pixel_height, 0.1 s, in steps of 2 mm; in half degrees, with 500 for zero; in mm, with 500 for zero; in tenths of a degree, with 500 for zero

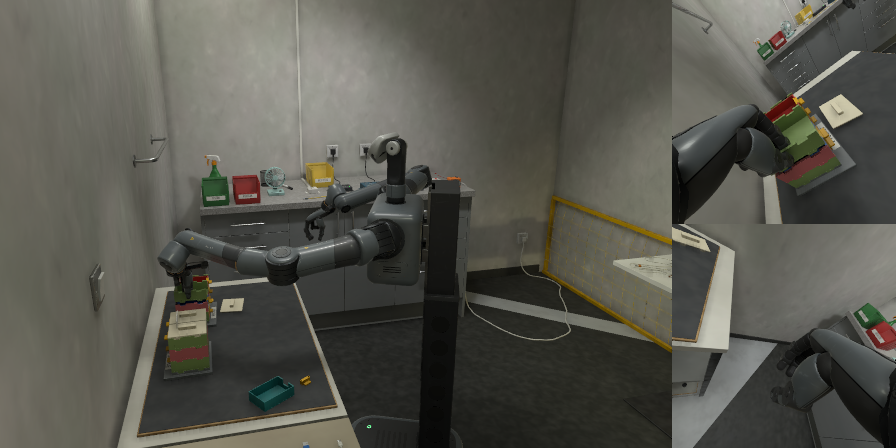R -98 717 2142, 3 100 -1, -93 3 38, 26, tips 17 26 123, 25 68 125, 6 68 124, -13 40 66. L -498 719 1578, 1 99 14, 24 14 -96, 0, tips 17 -39 124, 24 -53 126, 6 -54 124, -14 -43 57. Base. Camera 1681, 0 29 96, 100 1 0

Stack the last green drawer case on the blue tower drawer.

R314236482500500500499t500500500i500500499m500500500r500501499 L188293479500500500500t508467484i498523489m500513493r500500500 B500500500
